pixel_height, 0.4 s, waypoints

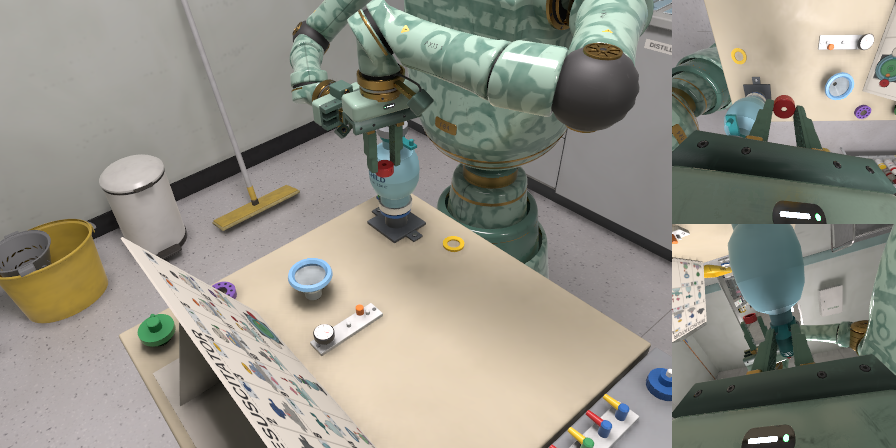R 21 505 899, 60 3 -80, 80 -2 60, 21. L 30 489 750, -1 100 0, -92 -1 -39, 29. Base. Camera 712, -6 63 77, 100 10 0

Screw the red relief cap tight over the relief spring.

R373123206500500500479 L370098294502425499471 B500500500
